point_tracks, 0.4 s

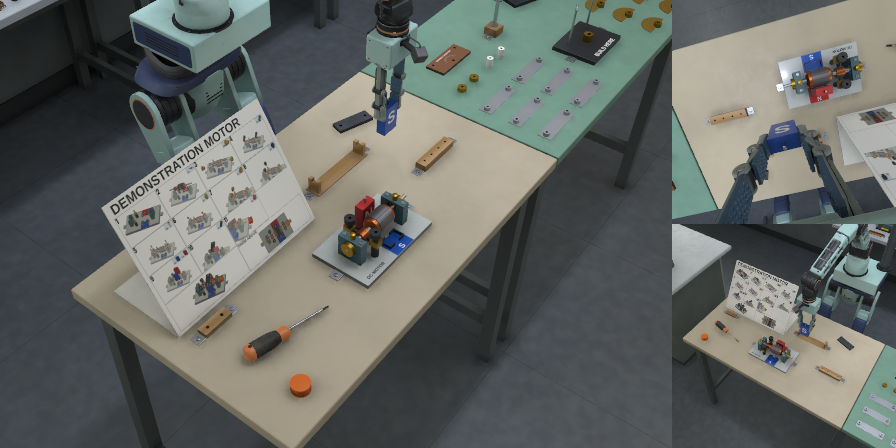R 109 -251 1735, -1 70 71, -60 56 -56, 43. Base. Camera 1301, 0 -71 -71
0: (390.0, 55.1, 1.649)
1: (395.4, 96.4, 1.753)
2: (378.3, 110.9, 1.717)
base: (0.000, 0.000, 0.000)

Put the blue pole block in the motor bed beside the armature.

0: (392.2, 87.3, 1.702)
1: (396.4, 127.0, 1.802)
2: (382.0, 139.3, 1.772)
